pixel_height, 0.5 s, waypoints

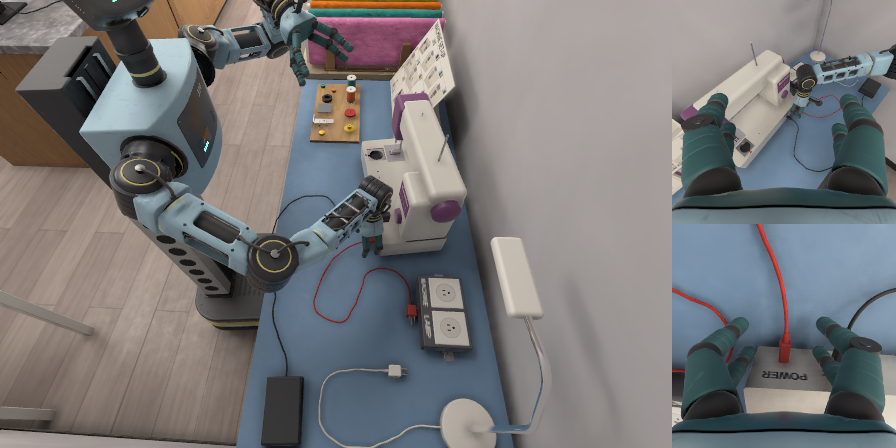R 77 823 469, -2 100 -1, -19 0 98, 70, tips 19 -45 133, 19 42 133, -19 42 132, -19 -42 133. L -34 419 709, 59 50 -63, -74 2 -68, 112, tips 19 66 131, 19 -66 131, -19 -66 131, -19 66 131. Base. Camera 867, -2 84 54, 100 2 0

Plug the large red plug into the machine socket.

R368244085504524459520t500491498i500512498m500512498r500489498 L324063448500500500500
